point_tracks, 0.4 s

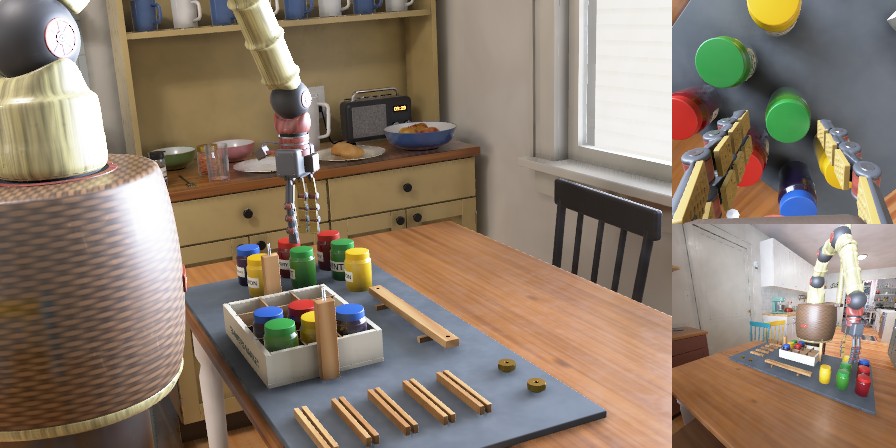R -74 11 1759, 7 96 26, -39 27 -88, 66. Camera 608, -7 -96 -26
0: (295.7, 173.2, 1.728)
1: (308.7, 222.9, 1.797)
2: (291.7, 233.9, 1.721)

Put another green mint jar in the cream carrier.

0: (295.1, 186.6, 1.732)
1: (308.0, 235.7, 1.801)
2: (291.1, 247.1, 1.726)
